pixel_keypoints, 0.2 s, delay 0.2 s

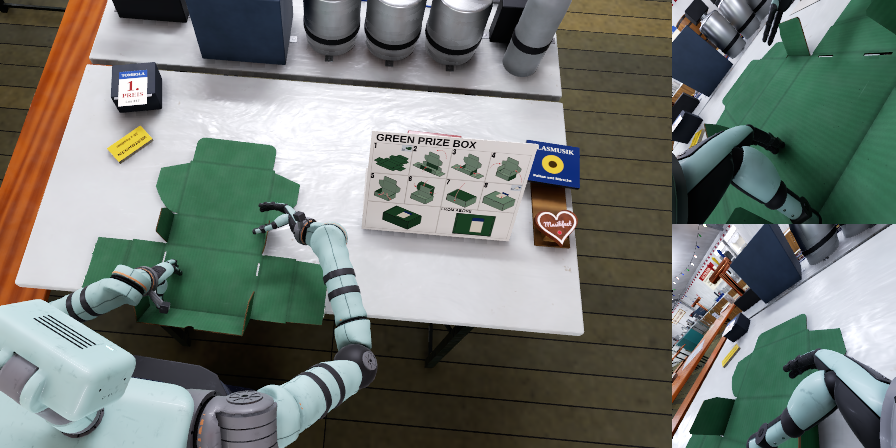R -184 -13 1368, -98 11 16, 5 -62 78, 81, tips 13 -8 104, 18 87 105, 4 87 105. L -405 155 1364, -9 56 82, -31 77 -56, 81, tips 13 9 104, 18 -87 105, 3 -88 105. Base. Camera 2111, 2 -40 -91

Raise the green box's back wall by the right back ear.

R464505509412525501420488503t500500500i500500500m500500500 L327555510324619507343573507t500500500i500500500m500489500 B500500500
